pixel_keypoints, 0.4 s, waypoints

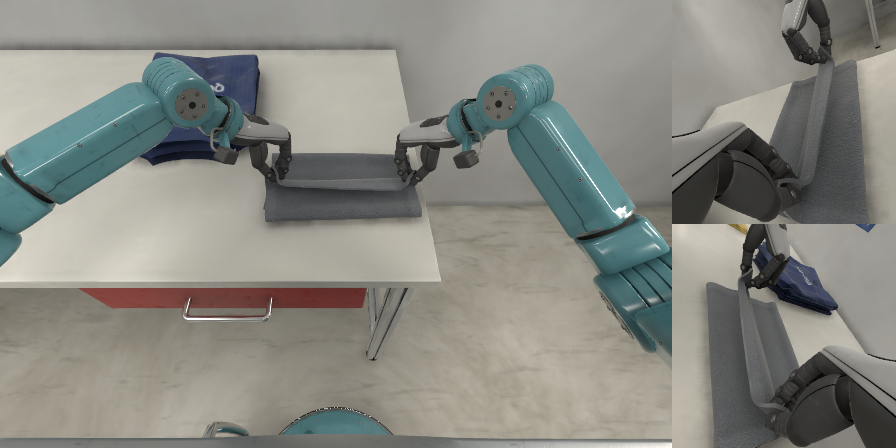R 139 -89 594, 0 62 79, -70 -56 44, 1, tips 17 39 124, 21 54 125, 4 56 124. L -113 -93 596, 0 63 78, -71 55 -44, 0, tips 16 -41 123, 20 -55 125, 4 -54 124. Base. Head 0 56. Camera 1312, 0 -56 -83

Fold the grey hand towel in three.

R588348507577434508570427504t500513496i499491496m500496498 L429344505434430505443423505t502488495i500510496m500503499
